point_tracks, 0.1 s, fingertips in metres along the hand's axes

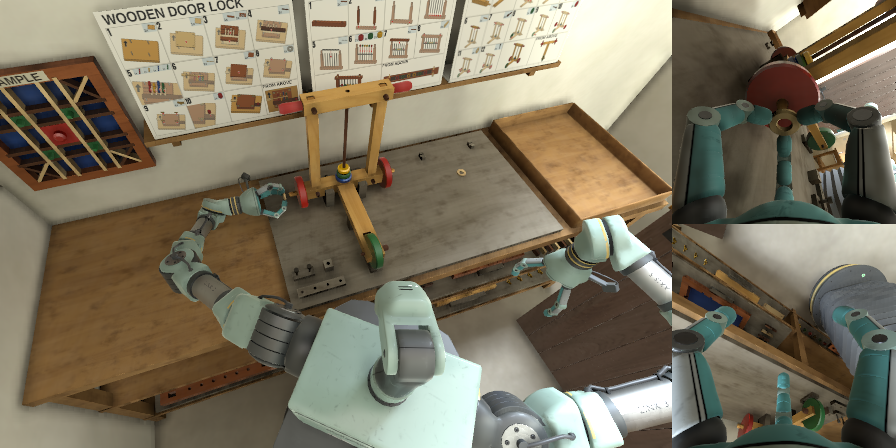R 524 158 857, -2 56 83, -91 33 -24, 118, tips 0 -67 147, 58 33 147, -58 33 147. L -171 -97 1141, 95 -23 20, 3 -57 -82, 31, tips 0 24 131, 20 -11 132, -20 -11 132. Base. Camera 1780, 2 -56 -83
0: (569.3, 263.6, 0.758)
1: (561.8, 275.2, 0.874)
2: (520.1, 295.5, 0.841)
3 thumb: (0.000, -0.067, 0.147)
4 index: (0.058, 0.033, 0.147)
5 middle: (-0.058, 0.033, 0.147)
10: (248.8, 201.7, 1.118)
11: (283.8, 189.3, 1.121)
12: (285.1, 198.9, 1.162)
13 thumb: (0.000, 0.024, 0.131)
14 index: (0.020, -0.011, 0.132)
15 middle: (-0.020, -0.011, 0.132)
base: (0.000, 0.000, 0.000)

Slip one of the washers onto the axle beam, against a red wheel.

0: (569.6, 263.8, 0.757)
1: (561.9, 275.3, 0.874)
2: (520.2, 295.6, 0.841)
3 thumb: (0.000, -0.066, 0.147)
4 index: (0.059, 0.033, 0.147)
5 middle: (-0.059, 0.033, 0.147)
10: (249.5, 203.1, 1.124)
11: (284.3, 191.6, 1.132)
12: (285.3, 198.3, 1.161)
13 thumb: (0.000, 0.019, 0.129)
14 index: (0.015, -0.008, 0.129)
15 middle: (-0.014, -0.007, 0.129)
